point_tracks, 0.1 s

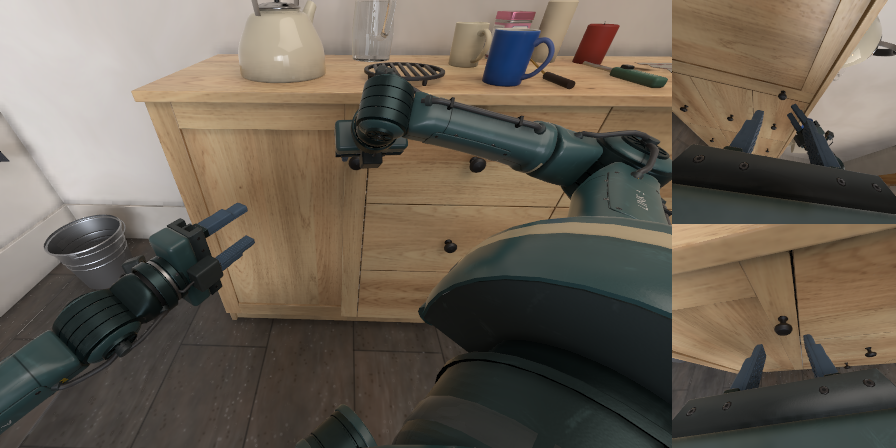R 49 -135 560, -5 3 100, 100 -5 5, 53. L -151 5 460, 53 -51 67, 0 -79 -61, 56. Camera 962, 0 -79 -61
0: (371.3, 132.4, 0.440)
1: (341.6, 154.1, 0.558)
2: (379.1, 152.7, 0.562)
10: (172.0, 273.9, 0.379)
11: (235.6, 206.7, 0.437)
12: (245.0, 244.0, 0.483)

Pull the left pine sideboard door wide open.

0: (367.3, 140.5, 0.477)
1: (340.2, 159.2, 0.595)
2: (375.4, 157.9, 0.599)
10: (172.1, 274.0, 0.380)
11: (235.7, 206.8, 0.437)
12: (245.1, 244.1, 0.483)
